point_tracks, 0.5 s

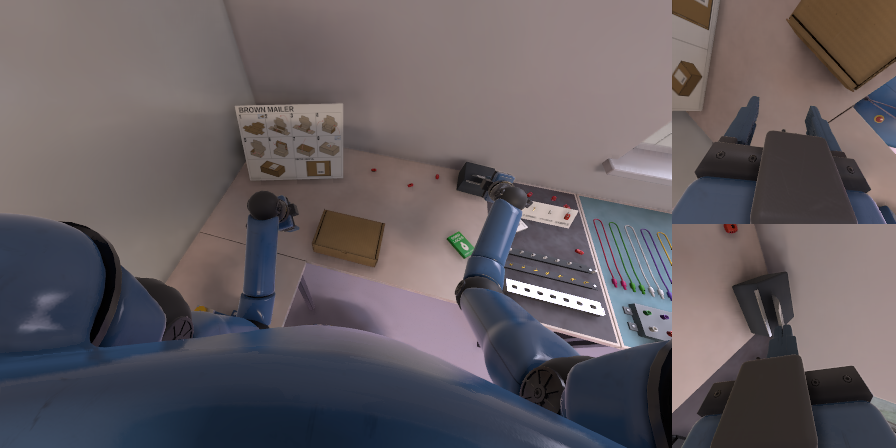R 565 -161 854, 30 -41 86, 19 -86 -48, 0. L -151 -21 789, 11 10 99, 29 95 -13, 68. Base. Camera 809, 0 -50 -86
0: (498.5, 188.5, 0.751)
1: (487.3, 181.8, 0.859)
2: (490.0, 176.6, 0.849)
10: (278.2, 211.5, 0.671)
11: (294.0, 229.2, 0.784)
12: (287.2, 204.7, 0.795)
base: (0.000, 0.000, 0.000)

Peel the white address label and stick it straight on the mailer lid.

0: (499.5, 187.7, 0.743)
1: (488.1, 181.0, 0.850)
2: (490.9, 175.8, 0.841)
10: (278.2, 211.5, 0.671)
11: (294.0, 229.2, 0.783)
12: (287.2, 204.8, 0.795)
